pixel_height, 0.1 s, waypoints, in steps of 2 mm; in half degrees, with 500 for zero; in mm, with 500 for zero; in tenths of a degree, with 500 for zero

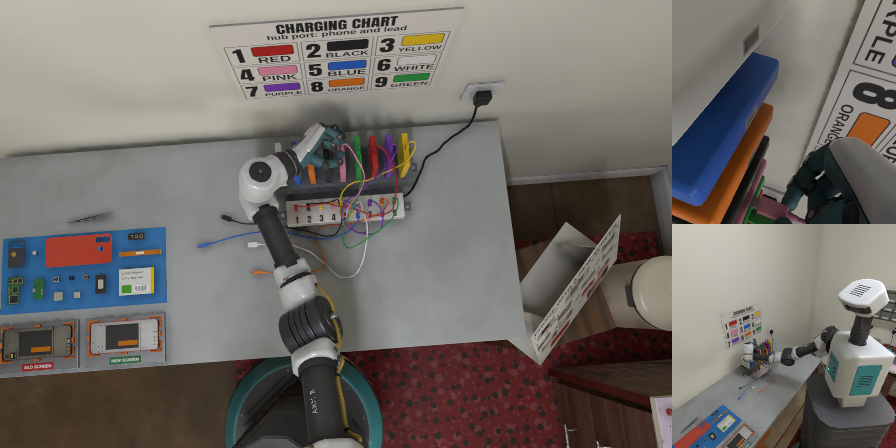R 14 1079 348, 90 43 -7, 8 -1 100, 0, tips 18 37 105, 18 58 107, 6 45 63, -10 43 56, -22 42 51. Base. Camera 2091, -1 99 17, 100 1 0

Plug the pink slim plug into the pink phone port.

R347149506t502514491i503487492m500500500r500500500l500500500 B500500500
